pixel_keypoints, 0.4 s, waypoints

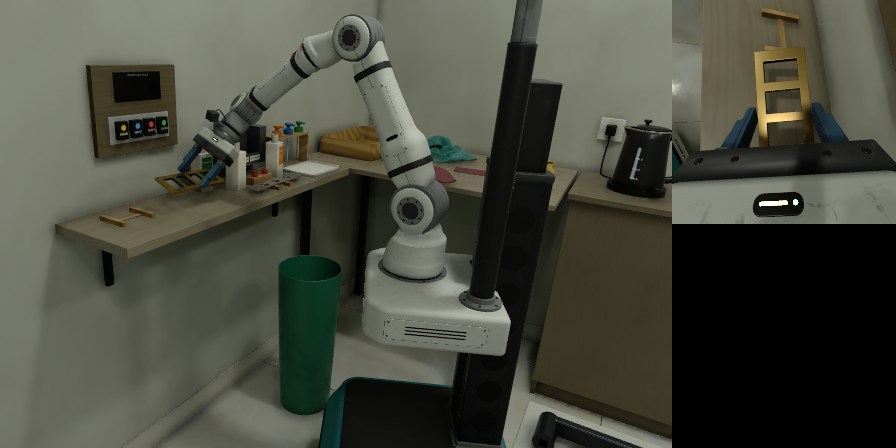R -369 -125 1363, -60 79 -13, -78 -53 33, 69. Base. Camera 1231, 6 -94 -33

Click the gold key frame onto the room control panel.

R387365474353420486339383471
